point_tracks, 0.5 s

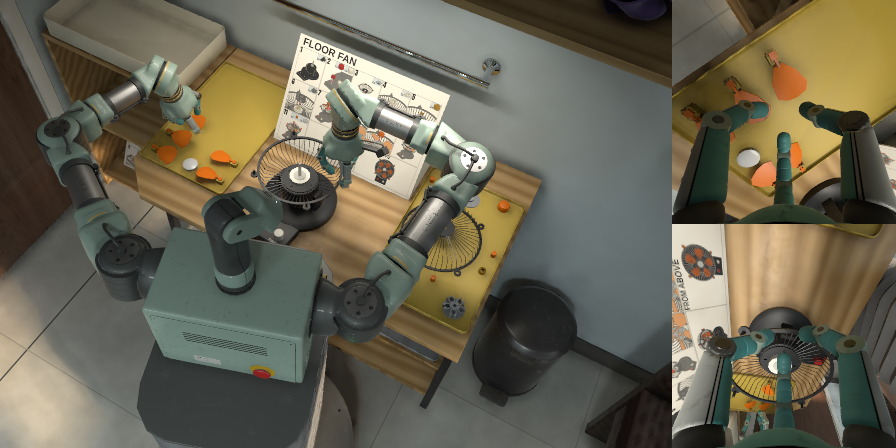R 11 -122 1514, -5 54 84, -74 55 -39, 32, tips 0 -21 146, 24 14 146, -19 11 146. L -391 -280 1728, 10 29 95, 48 -85 21, 41, tips 0 28 147, 25 -14 146, -24 -14 146. Base. Camera 2167, 5 -54 -84
0: (343.1, 138.5, 1.412)
1: (347.8, 165.8, 1.524)
2: (331.7, 177.0, 1.503)
3: (0.000, -0.021, 0.146)
4: (0.024, 0.014, 0.146)
5: (-0.019, 0.011, 0.146)
10: (175.1, 98.0, 1.614)
11: (195.9, 110.1, 1.734)
12: (184.2, 128.5, 1.722)
13: (0.000, 0.028, 0.147)
14: (0.025, -0.014, 0.146)
15: (-0.024, -0.014, 0.146)
base: (0.000, 0.000, 0.000)

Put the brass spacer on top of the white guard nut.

0: (403.2, 175.1, 1.424)
1: (396.3, 198.3, 1.537)
2: (395.7, 212.9, 1.513)
3: (0.000, -0.018, 0.146)
4: (0.018, 0.010, 0.145)
5: (-0.014, 0.008, 0.145)
10: (175.5, 95.3, 1.650)
11: (193.3, 103.9, 1.773)
12: (189.4, 124.2, 1.759)
